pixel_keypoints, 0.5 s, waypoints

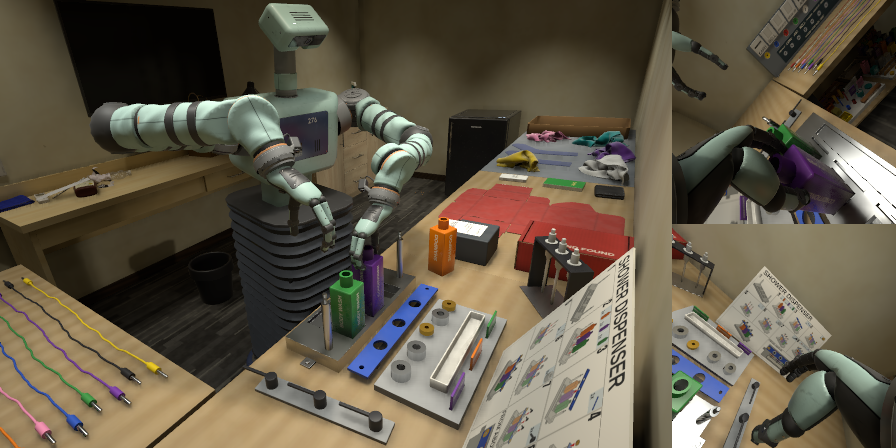R -41 20 623, 6 91 40, 71 25 -66, 67, tips 13 0 105, 20 79 105, 6 79 106. L 65 72 811, 7 92 39, 58 -36 74, 44, tips 13 -11 105, 20 -68 105, 5 -68 105. Base. Camera 544, -6 -92 -40

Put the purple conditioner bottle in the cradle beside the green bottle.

R467408500457508497491527503t500500500i500500500m500500500 L528484511536555503524570517t501479496i499510499m500511497
